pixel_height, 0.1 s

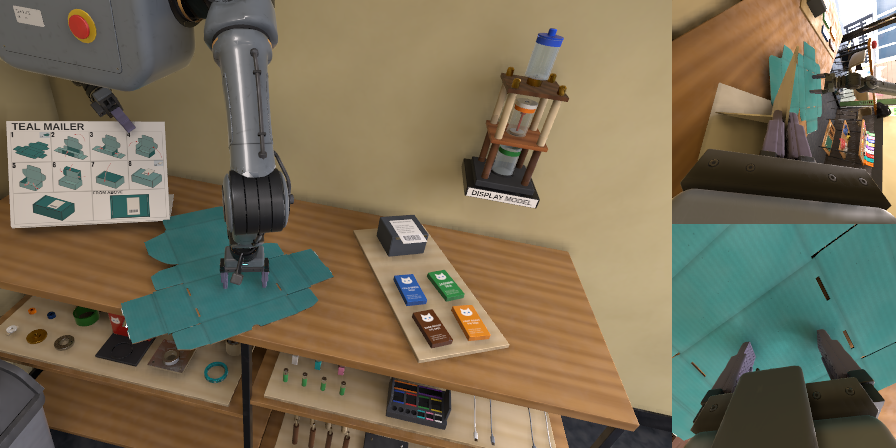R -158 817 873, -4 98 20, 99 0 15, 90. L -563 583 1251, 70 60 -39, 18 -67 -72, 8. Base. Camera 836, 6 57 82, 99 -10 0

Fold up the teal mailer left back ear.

R244281017500500500500 L129127253498500499492 B500500500
